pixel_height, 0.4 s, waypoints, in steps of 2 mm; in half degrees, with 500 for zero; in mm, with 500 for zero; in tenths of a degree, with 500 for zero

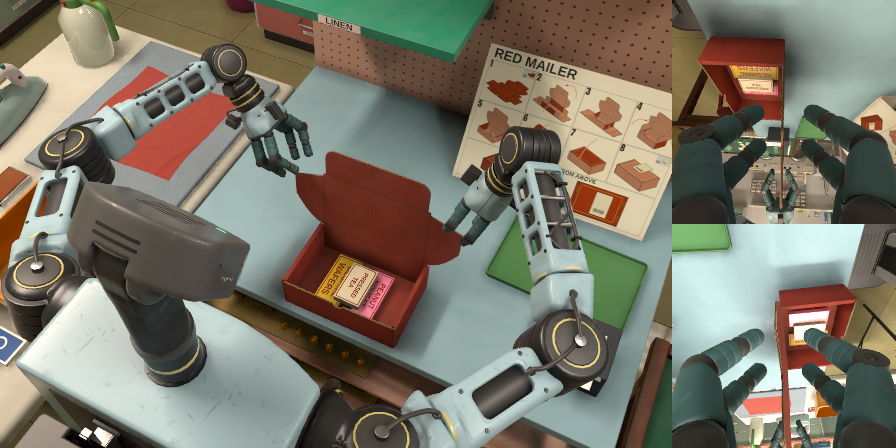R 188 954 728, -32 94 12, -52 -7 -85, 34, tips 19 -25 131, 19 25 131, -19 25 131, -19 -25 131. L -111 965 895, 50 80 -31, 47 5 88, 34, tips 19 25 131, 19 -25 131, -19 -25 131, -19 25 131. Base. Camera 2011, -3 79 61, 100 3 0

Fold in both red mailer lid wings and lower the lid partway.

R462220526503492500501t500500500i500500500m500500500r500500500 L292159523500500500500t500500500i500500500m500500500r500500500 B500500500
